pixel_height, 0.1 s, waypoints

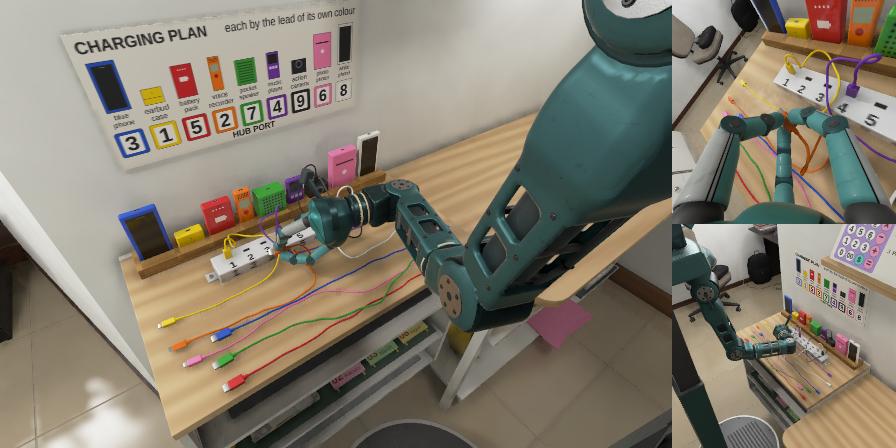R -98 496 485, -80 59 0, 51 70 50, 10, tips 0 -9 149, 13 7 152, -14 8 152. Base. Camera 592, 1 67 74, 100 -1 0

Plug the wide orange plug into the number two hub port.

R244258081523481510490t500500500i492495496m509495496 B500500500
